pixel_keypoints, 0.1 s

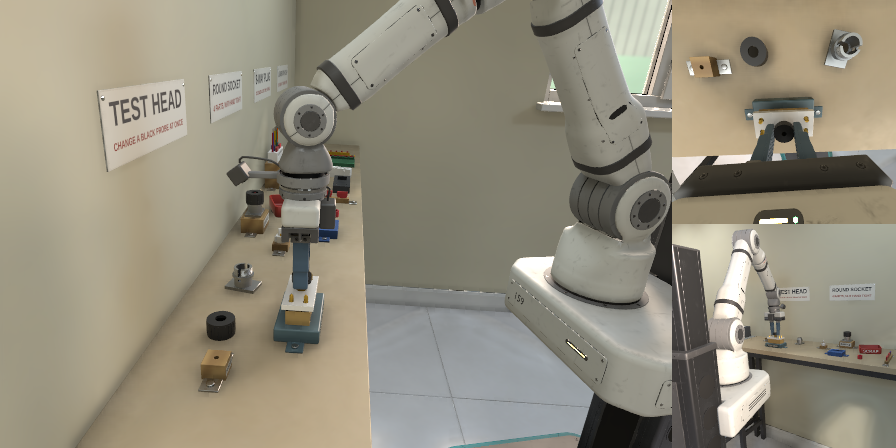R -50 73 655, -4 93 36, -1 -36 93, 26. Base. Camera 378, 5 -94 -35

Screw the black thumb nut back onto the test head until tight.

R466455500459582509471567490 B500500500
